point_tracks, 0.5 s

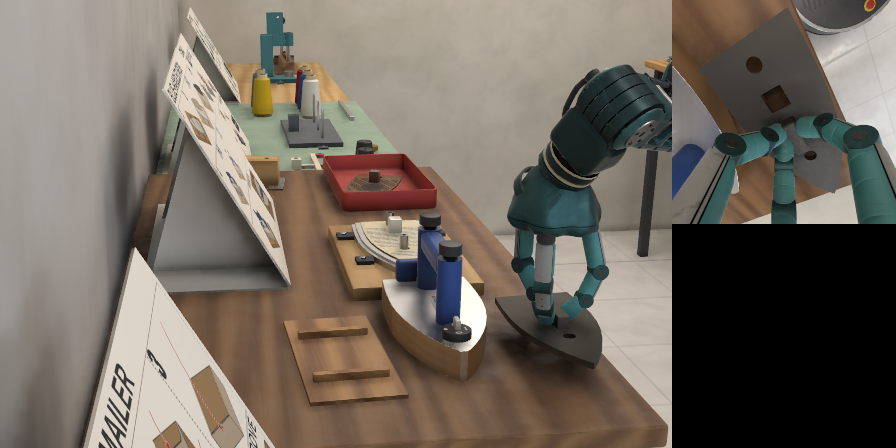R 231 92 1060, 0 96 29, 60 23 -76, 5, tips 0 -5 153, 18 11 151, -5 3 153. Base. Camera 452, 0 -96 -29
0: (554.3, 201.5, 1.026)
1: (538.5, 304.2, 1.070)
2: (556.1, 311.0, 1.051)
3: (0.000, -0.005, 0.153)
4: (0.018, 0.011, 0.151)
5: (-0.005, 0.003, 0.153)
base: (0.000, 0.000, 0.000)

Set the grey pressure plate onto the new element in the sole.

0: (571.3, 157.1, 1.089)
1: (528.9, 254.9, 1.130)
2: (574.3, 268.2, 1.080)
3: (0.000, 0.029, 0.125)
4: (-0.019, -0.011, 0.120)
5: (0.036, -0.021, 0.108)
